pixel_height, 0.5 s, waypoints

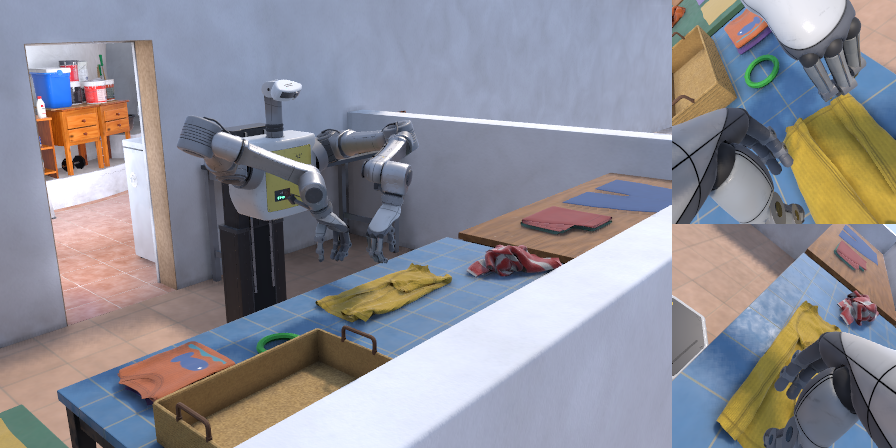R -41 644 1871, -13 98 -12, 69 18 70, 41, tips 14 22 134, 25 79 135, 6 80 135, -11 80 132. L 127 633 1858, 22 95 22, 67 -31 67, 42, tips 14 -22 134, 25 -80 136, 6 -80 135, -11 -80 131. Base. Camera 810, -1 28 96, 100 3 0

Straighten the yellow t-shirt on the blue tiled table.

R320290054526500474499t500500500i500500500m500500500r500500500 L351303053486500514501t500500500i500501500m500501500r500500500 B500500500
